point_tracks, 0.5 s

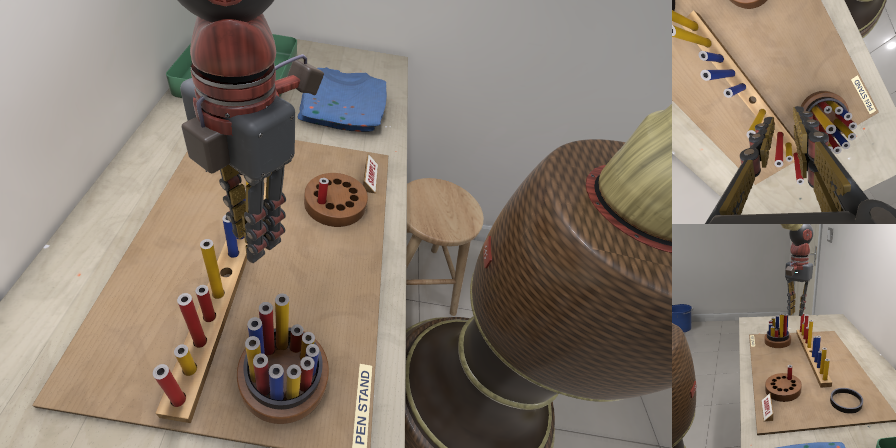R -98 8 454, -9 65 76, 76 54 -36, 26. Camera 553, 10 -65 -75
0: (241.8, 148.4, 0.364)
1: (237.5, 219.5, 0.463)
2: (264.6, 241.1, 0.446)

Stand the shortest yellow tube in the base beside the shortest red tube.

0: (158.2, 233.4, 0.311)
1: (166.5, 301.4, 0.404)
2: (208.2, 313.3, 0.399)
